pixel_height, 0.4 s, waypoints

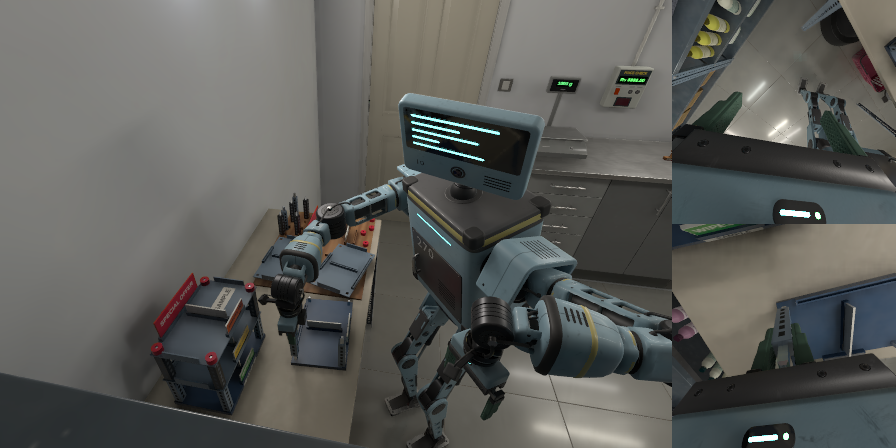R -135 901 681, 0 100 0, 12 0 99, 21. L 276 714 410, 0 100 0, -37 0 93, 110. Base. Camera 1032, 0 58 82, 100 0 0

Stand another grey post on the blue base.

R292336129500500500479 L466386317 B500500500
